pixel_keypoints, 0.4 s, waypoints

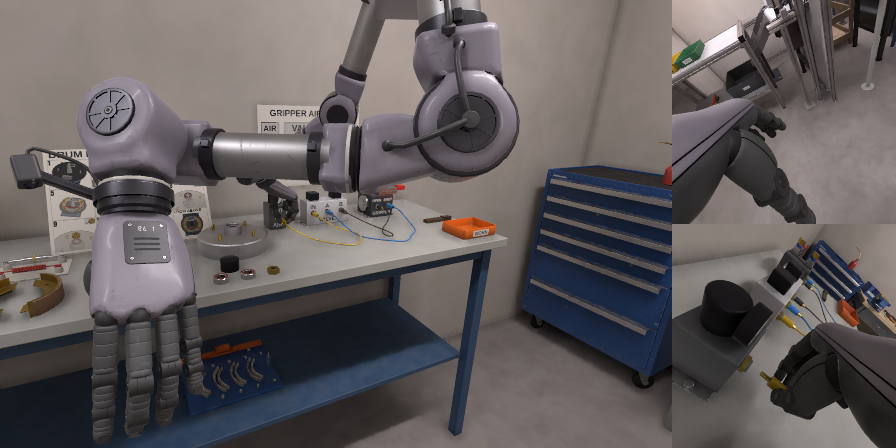R -168 -15 1249, -2 95 30, 88 -13 46, 8, tips 15 34 124, 21 58 125, 5 56 125, -12 43 56, -28 40 50. L -196 129 340, -24 92 31, -53 -39 75, 96, tips 15 12 123, 26 -105 124, 5 -106 125, -16 -106 122, -40 -102 103. Base. Camera 1281, 3 -95 -30

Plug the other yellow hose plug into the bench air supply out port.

R445435511443489512448489509t503525490i499488495m500488494r500500500l500499501 L288534500 B500500500
